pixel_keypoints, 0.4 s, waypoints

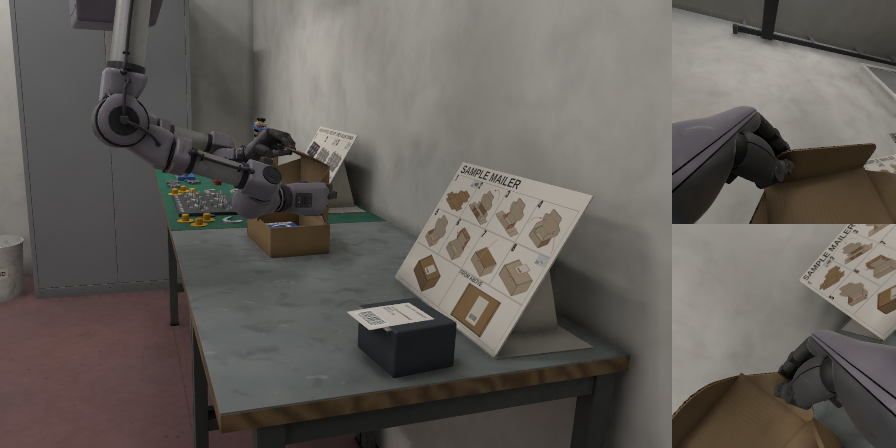R -34 -86 1453, 24 -12 96, 97 8 -23, 0, tips 15 42 124, 21 55 125, 5 55 126, -12 43 55, -28 40 51. L -130 -207 1642, 85 34 -40, -34 94 7, 0, tips 15 -41 123, 21 -53 125, 5 -52 125, -12 -43 56, -28 -40 50. Base. Camera 420, 3 -97 -23

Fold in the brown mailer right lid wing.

R467451504474444504485446503t500498499i500502499m500501500r500499501l500500500 L418369499t505467481i498521489m500518489r500501501l500500500 B500500500
